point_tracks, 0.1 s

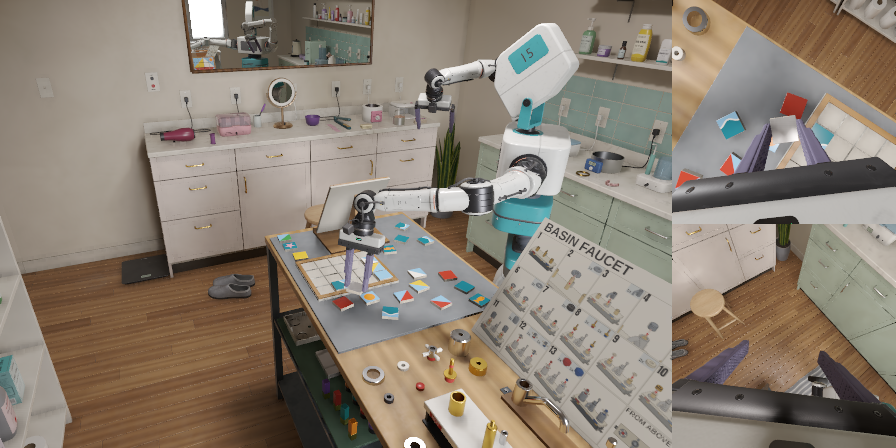R 430 -421 1994, 18 57 80, 93 18 -33, 128. L 61 183 1380, -10 95 29, -90 -21 39, 46. Base. Camera 850, 1 -89 -45
0: (433.5, 105.0, 1.897)
1: (417.0, 124.6, 2.018)
2: (451.0, 128.2, 1.969)
10: (359.7, 246.3, 1.346)
11: (345.3, 280.8, 1.393)
12: (365.4, 286.5, 1.368)
base: (0.000, 0.000, 0.000)

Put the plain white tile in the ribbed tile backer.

0: (433.5, 105.1, 1.897)
1: (417.0, 124.6, 2.019)
2: (450.9, 128.3, 1.969)
10: (360.6, 236.5, 1.400)
11: (348.1, 268.9, 1.454)
12: (362.4, 275.3, 1.422)
